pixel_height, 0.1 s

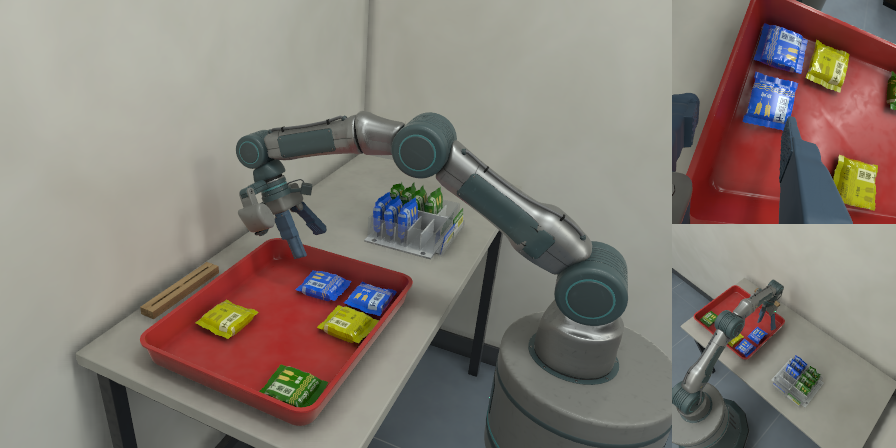R -68 667 1139, 38 89 -27, -49 -6 -87, 90. Base. Camera 770, 1 46 89, 100 -2 0

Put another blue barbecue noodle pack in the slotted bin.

R290264080498499501500 B500500500
